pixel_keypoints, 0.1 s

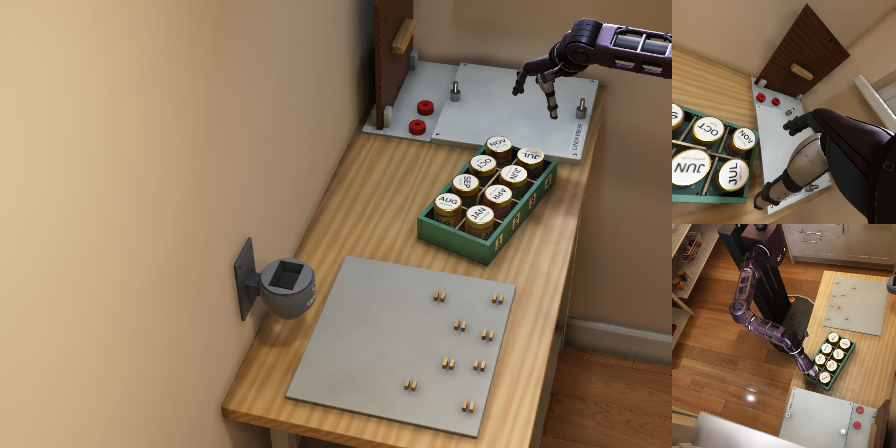R 376 -230 2087, 4 75 66, -55 -54 64, 81, tips 12 -10 103, 20 89 104, 5 89 105, -8 34 55, -18 32 49. Base. Camera 1417, -4 -75 -66

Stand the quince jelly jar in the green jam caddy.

R706234498719334497684297498t500500501i500500500m500499500r500500500l500500499 B500500500
